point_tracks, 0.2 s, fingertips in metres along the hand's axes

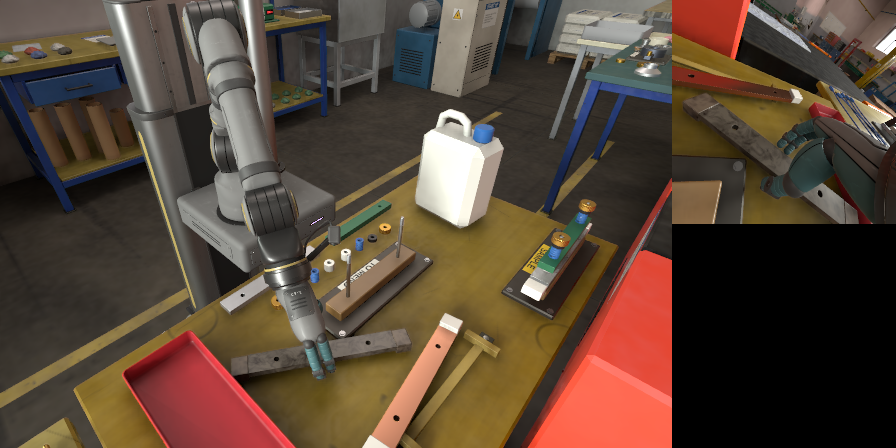R -20 183 559, 19 75 64, 20 60 -77, 43, tips 12 12 104, 20 67 106, 5 67 106. Base. Camera 497, 0 -81 -59
0: (301.1, 297.8, 0.483)
1: (317.5, 332.0, 0.583)
2: (325.1, 369.1, 0.535)
3 thumb: (0.012, 0.012, 0.104)
4 index: (0.020, 0.067, 0.106)
5 middle: (0.005, 0.067, 0.106)
base: (0.000, 0.000, 0.000)

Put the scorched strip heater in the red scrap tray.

0: (300.9, 297.7, 0.482)
1: (317.5, 332.2, 0.582)
2: (324.9, 368.4, 0.535)
3 thumb: (0.012, 0.014, 0.104)
4 index: (0.020, 0.064, 0.106)
5 middle: (0.005, 0.065, 0.106)
